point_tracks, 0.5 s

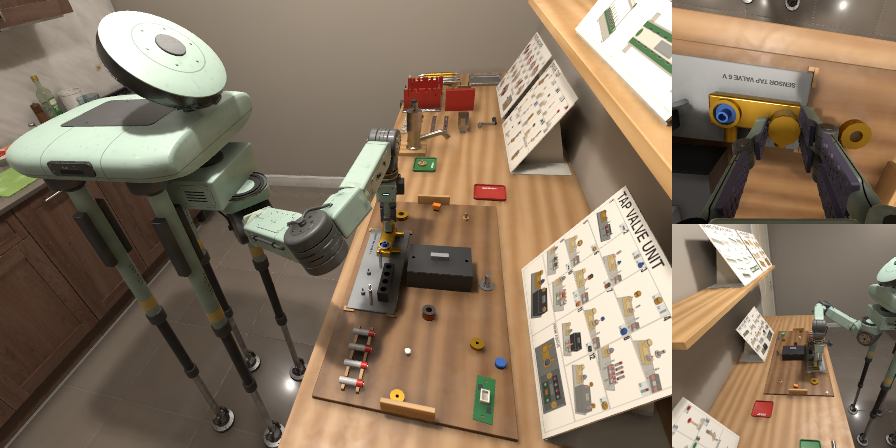R 149 -8 1064, 12 79 60, 14 -62 77, 33. Base. Camera 727, -12 -79 -60
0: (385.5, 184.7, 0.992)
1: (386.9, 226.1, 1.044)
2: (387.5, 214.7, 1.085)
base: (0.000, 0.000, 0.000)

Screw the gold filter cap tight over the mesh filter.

0: (385.9, 184.6, 0.992)
1: (379.6, 222.3, 1.061)
2: (395.5, 218.7, 1.066)
